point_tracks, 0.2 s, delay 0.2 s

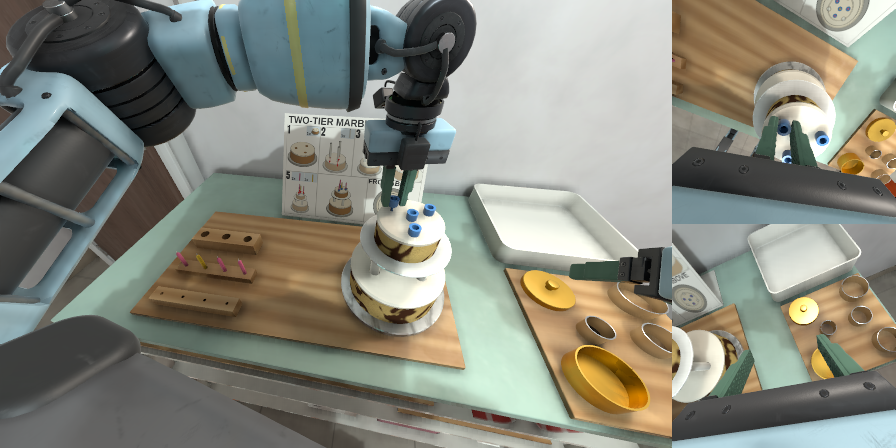R 368 75 282, 20 20 96, 94 25 -25, 88. L 98 -45 381, 1 73 68, 100 -4 4, 18. Base. Head 20 43. Camera 473, 0 -73 -68
0: (797.1, 292.4, 0.167)
1: (576.0, 270.0, 0.295)
2: (684.6, 296.8, 0.268)
10: (408.3, 123.8, 0.299)
11: (403.9, 196.3, 0.381)
12: (381.9, 197.2, 0.380)
base: (0.000, 0.000, 0.000)
head: (0.346, 0.750)

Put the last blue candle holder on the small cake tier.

0: (798.0, 292.5, 0.166)
1: (576.2, 270.0, 0.295)
2: (685.0, 296.9, 0.268)
10: (406.6, 132.0, 0.306)
11: (401.0, 201.5, 0.388)
12: (382.7, 202.3, 0.387)
head: (0.345, 0.750)
